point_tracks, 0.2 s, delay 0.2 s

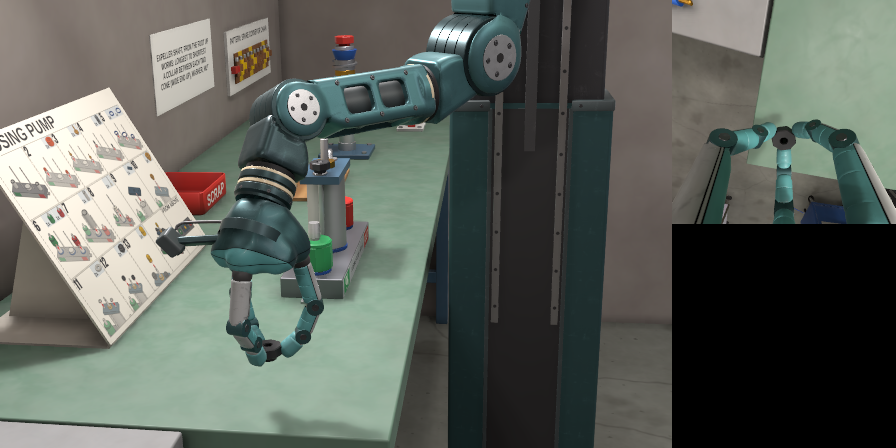R -73 127 963, 3 95 30, 42 -29 86, 23, tips 0 -19 152, 17 10 152, -18 10 152. Base. Camera 477, -3 -96 -29
0: (259.5, 235.7, 0.927)
1: (255.6, 352.1, 0.945)
2: (275.7, 335.6, 0.982)
3: (0.000, -0.019, 0.152)
4: (0.017, 0.010, 0.152)
5: (-0.018, 0.010, 0.152)
base: (0.000, 0.000, 0.000)

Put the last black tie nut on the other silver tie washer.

0: (258.6, 233.8, 0.930)
1: (258.5, 347.1, 0.954)
2: (271.8, 336.3, 0.978)
3: (0.000, -0.009, 0.147)
4: (0.004, 0.003, 0.145)
5: (-0.005, 0.003, 0.145)
base: (-0.075, 0.005, -0.146)
